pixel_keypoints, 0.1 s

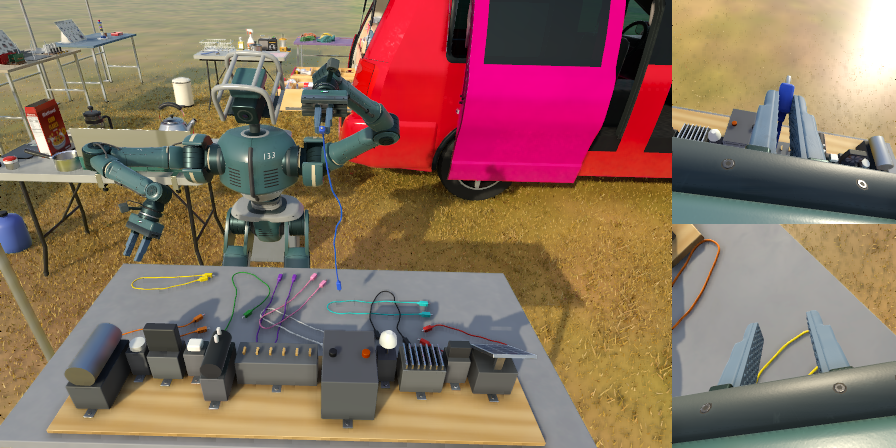R -635 97 1272, -36 93 -7, -85 -29 44, 42. L -31 -222 932, -3 77 -64, -100 -3 1, 12. Base. Camera 894, 2 -85 -52

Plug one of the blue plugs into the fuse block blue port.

L485309499478354500487355500 B500500500
